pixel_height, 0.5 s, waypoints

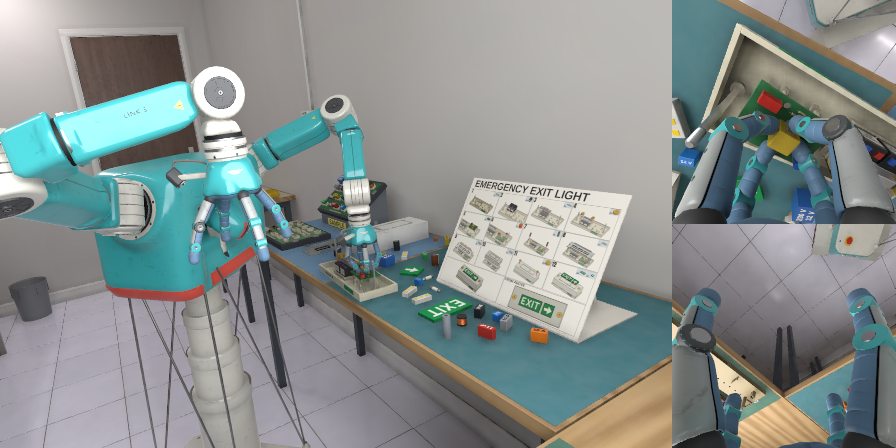R -159 175 635, 1 100 1, 83 -1 56, 126, tips 0 -73 123, 72 0 123, 0 72 123, -72 0 123. L 30 427 1161, 0 100 1, -99 0 -14, 21, tips 0 15 123, 14 0 123, 0 -19 123, -16 0 123. Base. Camera 486, -3 25 97, 99 11 0

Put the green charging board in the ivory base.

R242243311 L363269054502491499485t500489495i485500492m499518491r518500490 B500500500
